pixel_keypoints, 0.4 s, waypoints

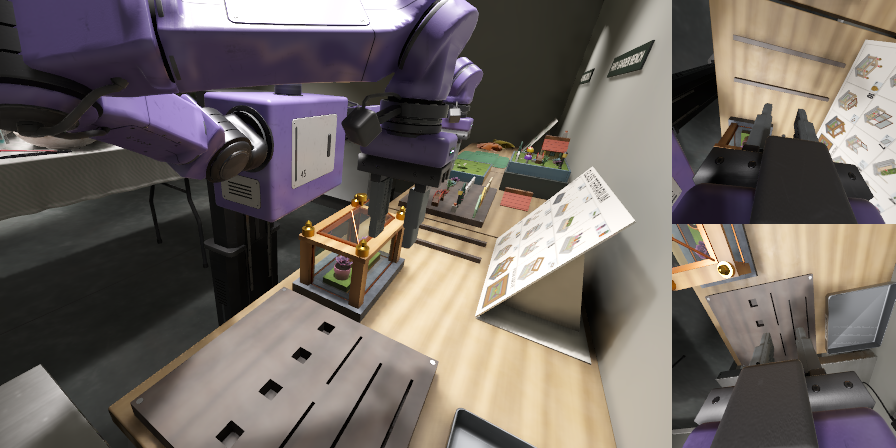R 72 8 379, -6 90 43, 85 28 -45, 34. L 289 -163 814, -7 90 43, 87 27 -42, 34. Base. Camera 392, 7 -90 -43

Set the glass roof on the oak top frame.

done
